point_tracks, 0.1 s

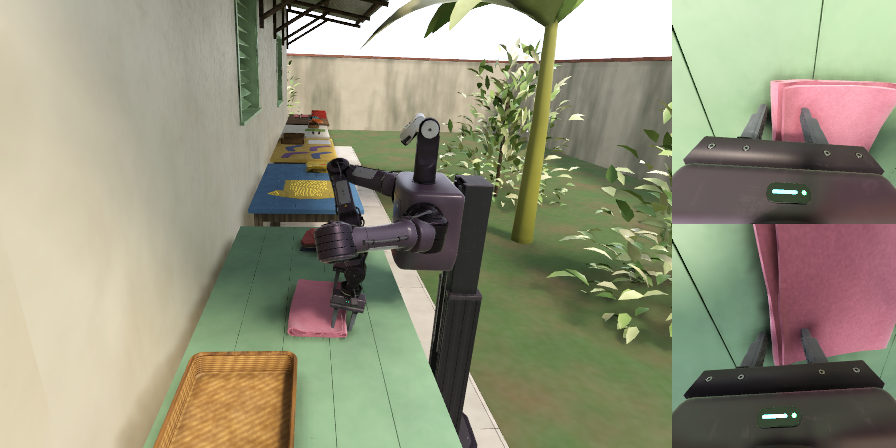R 26 249 1647, -21 91 35, -98 -20 -5, 48. L 20 340 1403, -20 92 35, -98 -20 -5, 48. Base. Camera 1625, 3 -94 -35
0: (348.3, 259.3, 1.605)
1: (350.0, 288.0, 1.649)
2: (333.2, 284.6, 1.645)
10: (348.6, 293.5, 1.362)
11: (331.0, 322.3, 1.402)
12: (350.7, 326.1, 1.405)
base: (0.000, 0.000, 0.000)

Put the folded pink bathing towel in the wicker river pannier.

0: (348.0, 259.6, 1.606)
1: (348.5, 288.0, 1.649)
2: (334.2, 285.2, 1.646)
10: (348.1, 293.9, 1.362)
11: (332.0, 322.9, 1.402)
12: (349.1, 326.2, 1.405)
